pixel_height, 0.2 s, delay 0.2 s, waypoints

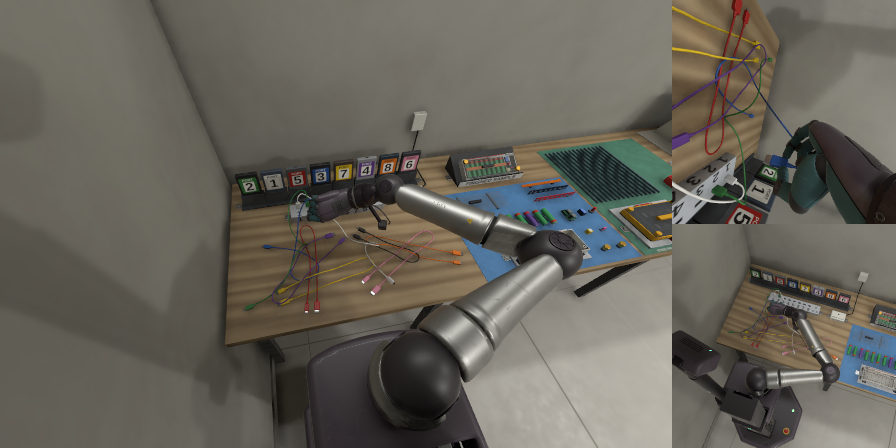R -63 602 528, -57 52 64, -73 3 -68, 4, tips 16 33 107, 18 60 108, 6 45 63, -10 43 56, -22 42 51. Base. Camera 761, 0 79 61, 100 0 0

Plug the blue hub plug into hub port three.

R316198145506538506496t502513494i502489494m500500500r500500500l500500500 B499500500
